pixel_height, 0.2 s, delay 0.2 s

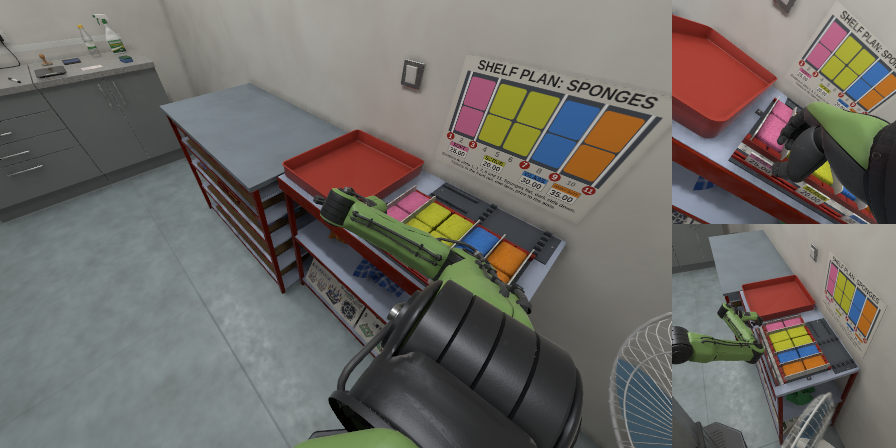R 102 554 541, 17 97 16, 70 -23 67, 29, tips 15 25 124, 24 69 125, 6 69 125, -10 40 66. Base. Head -49 46. Camera 641, 0 72 70, 100 0 0

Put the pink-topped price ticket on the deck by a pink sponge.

R360229116514480510531t500484500i500516500m500516500r500500499 B500500500 E500500
